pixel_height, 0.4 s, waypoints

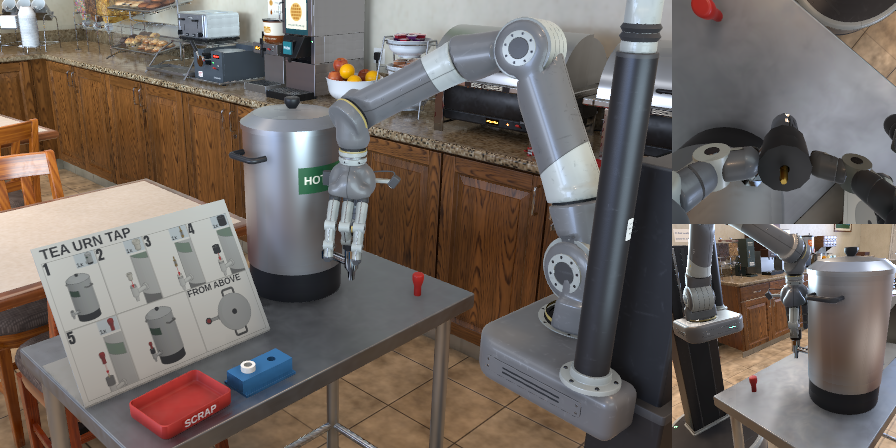R 35 581 1463, 0 100 0, -23 0 -97, 36, tips 0 -30 158, 30 96 176, 0 29 160, -30 95 176. Camera 759, 0 35 94, 100 0 0

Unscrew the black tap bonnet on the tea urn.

R351238176500452500507t500496500i500501499m500504500r500499500
